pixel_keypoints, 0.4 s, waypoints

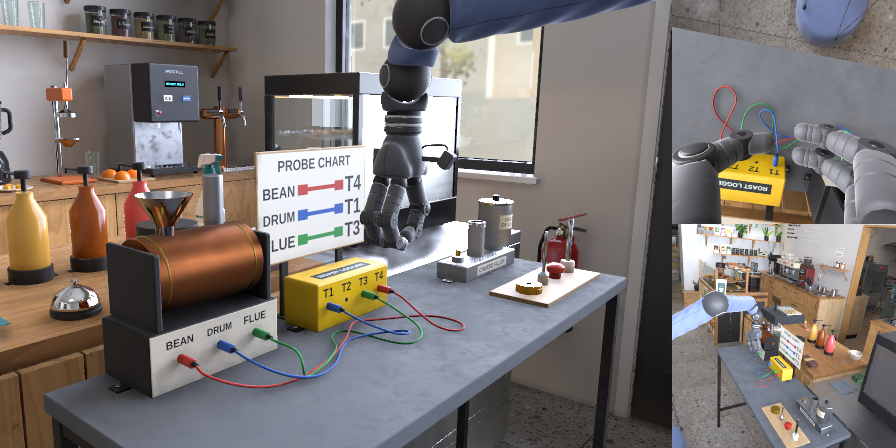R 101 34 983, -2 98 19, -57 14 -81, 20, tips 0 -22 158, 15 21 160, -15 21 160. Base. Camera 397, 1 -98 -19

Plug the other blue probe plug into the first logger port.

done
